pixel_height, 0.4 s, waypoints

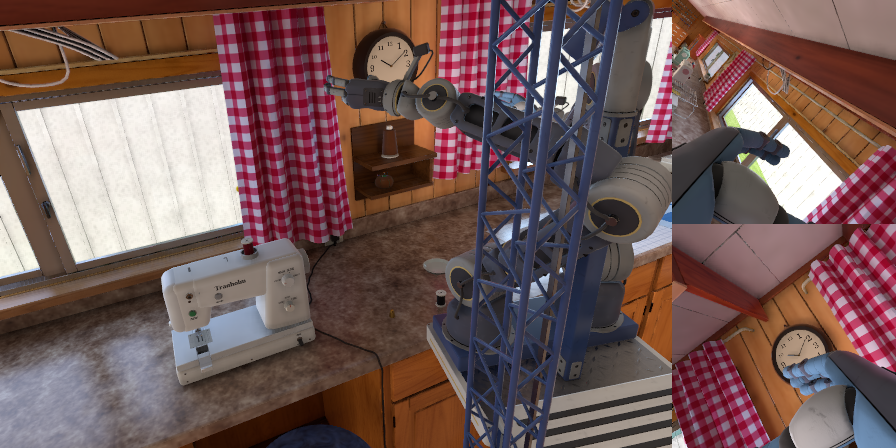R 432 249 1254, -99 -9 -8, -4 -41 91, 81, tips 13 -10 103, 18 89 104, 3 90 105, -11 90 102. L 20 113 922, -28 -10 95, 96 3 28, 76, tips 13 6 104, 20 -81 105, 5 -85 105, -9 -34 56. Camera 833, -3 42 90, 100 8 0

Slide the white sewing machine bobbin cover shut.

R494103584 L325118647483503509484t500491500i500508500m500508500r500500500
